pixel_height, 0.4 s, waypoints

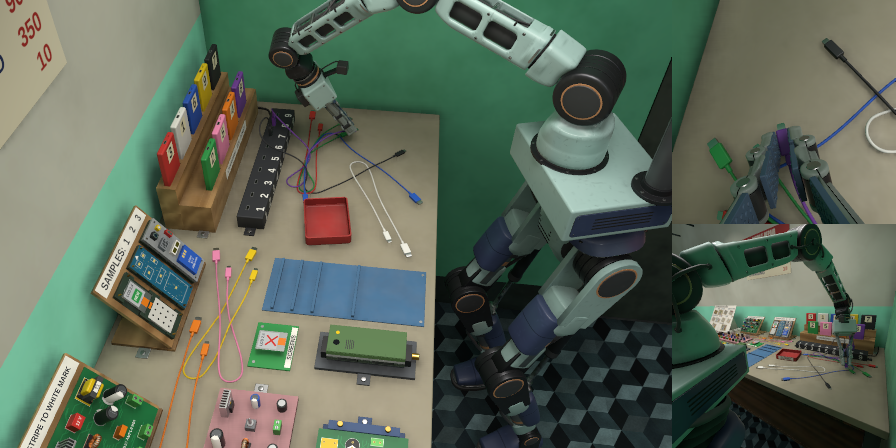R 30 990 1337, 50 85 15, 27 1 -96, 11. Base. Camera 1044, 0 71 71, 100 0 0

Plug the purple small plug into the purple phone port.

R345116078500501506489 B500500500
